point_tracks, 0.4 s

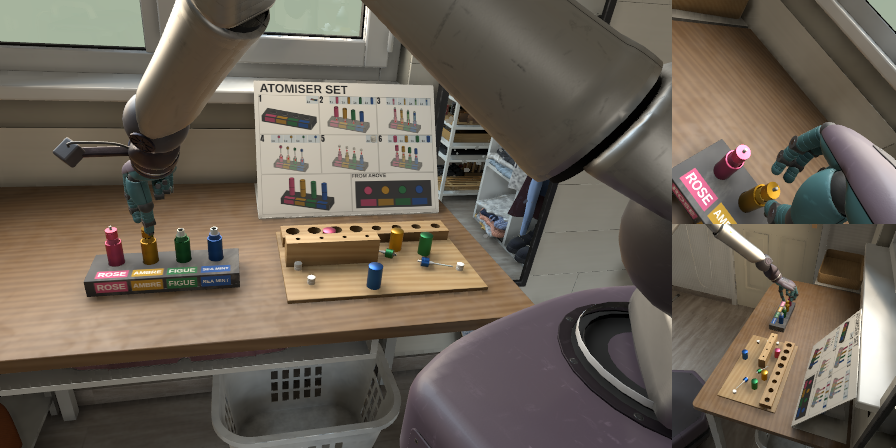R -310 -6 751, -9 84 54, -51 -50 70, 25, tips 15 25 125, 24 65 125, 6 65 125, -10 42 58, -22 41 52. Camera 479, 7 -88 -47
0: (133.8, 151.0, 0.686)
1: (147.9, 226.1, 0.735)
2: (141.6, 212.4, 0.766)
3: (0.015, 0.025, 0.125)
4: (0.024, 0.065, 0.125)
5: (0.006, 0.065, 0.125)
6: (-0.010, 0.042, 0.058)
7: (-0.022, 0.041, 0.052)

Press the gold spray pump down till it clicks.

0: (137.8, 154.2, 0.670)
1: (152.1, 231.2, 0.718)
2: (145.2, 216.3, 0.751)
3: (0.015, 0.026, 0.124)
4: (0.023, 0.068, 0.125)
5: (0.006, 0.068, 0.125)
6: (-0.010, 0.041, 0.064)
7: (-0.022, 0.040, 0.058)
